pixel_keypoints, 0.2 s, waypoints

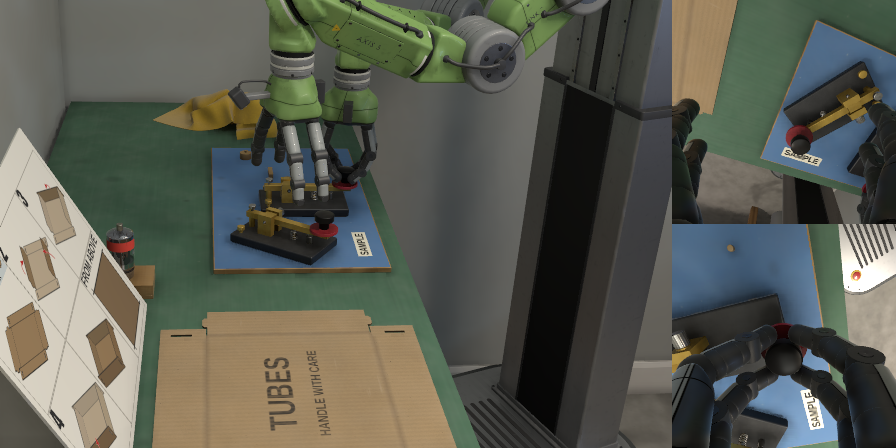R 17 -90 1654, -5 90 43, 99 9 -6, 8, tips 18 -13 146, 18 11 147, -18 12 147, -18 -13 147. L -68 -71 1395, -5 90 43, -45 -41 80, 126, tips 18 74 147, 18 -74 147, -18 -74 147, -18 74 147. Base. Camera 705, 5 -90 -43

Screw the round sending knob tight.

R513318500503418500514420500t500505500i500499499m500500499r500505500 B500500500
